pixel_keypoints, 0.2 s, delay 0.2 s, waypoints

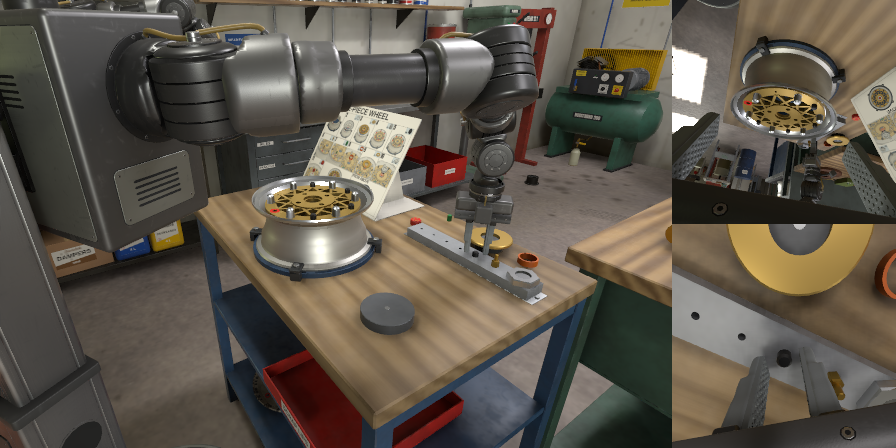R 311 51 888, 1 90 43, 96 12 -27, 28. L -267 -305 1042, 44 89 -9, 72 -30 62, 110. Base. Camera 477, -1 -90 -43

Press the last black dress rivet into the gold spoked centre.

R647462503627535503650539503 L378264501418319500374327500 B500500500
